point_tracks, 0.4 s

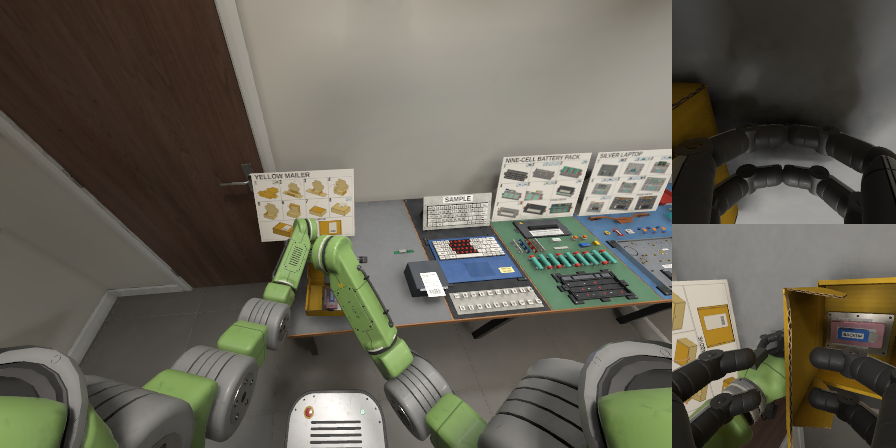R -7 123 724, 0 23 97, 0 97 -23, 40, tips 19 -28 131, 18 27 131, -18 27 131, -18 -27 130. L -49 190 905, 21 67 71, 1 -73 69, 0, tips 18 8 130, 18 -5 130, -18 -7 130, -18 6 130. Base. Camera 813, 0 -66 -75
0: (332.6, 258.1, 0.607)
1: (333.0, 251.9, 0.731)
2: (332.9, 270.5, 0.717)
3: (0.019, -0.028, 0.131)
4: (0.018, 0.027, 0.131)
5: (-0.018, 0.027, 0.131)
6: (-0.018, -0.027, 0.130)
10: (314.8, 252.9, 0.820)
11: (322.9, 268.0, 0.912)
12: (322.7, 272.3, 0.899)
13: (0.018, 0.008, 0.130)
14: (0.018, -0.005, 0.130)
15: (-0.018, -0.007, 0.130)
16: (-0.018, 0.006, 0.130)
base: (0.000, 0.000, 0.000)

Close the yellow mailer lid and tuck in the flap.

0: (332.6, 248.8, 0.586)
1: (332.9, 247.8, 0.709)
2: (332.8, 267.0, 0.689)
3: (0.019, -0.028, 0.130)
4: (0.018, 0.028, 0.131)
5: (-0.018, 0.028, 0.131)
6: (-0.018, -0.028, 0.130)
10: (314.8, 253.0, 0.820)
11: (323.0, 268.0, 0.912)
12: (322.8, 272.3, 0.898)
13: (0.018, 0.007, 0.130)
14: (0.018, -0.002, 0.128)
15: (-0.018, -0.004, 0.129)
16: (-0.018, 0.003, 0.129)
